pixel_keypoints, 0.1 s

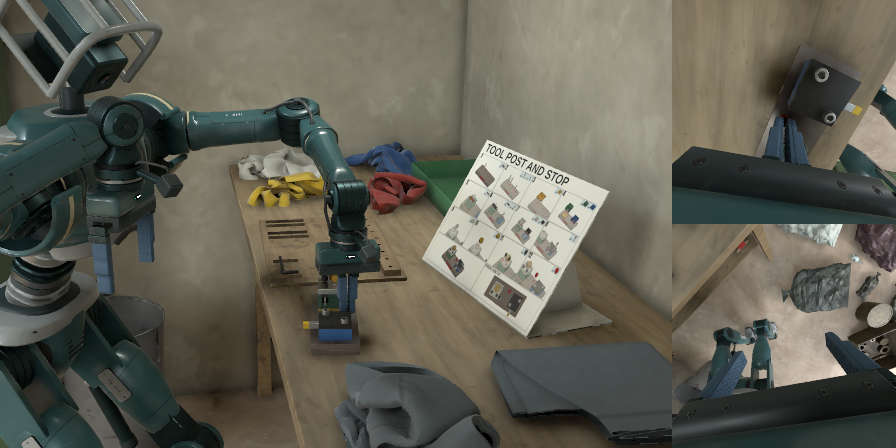R -292 62 1234, 0 95 32, -25 31 -92, 110. L 20 151 1622, -1 94 33, -98 6 -19, 5. Base. Camera 1519, 0 -95 -32

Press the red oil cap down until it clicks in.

R286442500 L511518497502610497519609497 B500500500
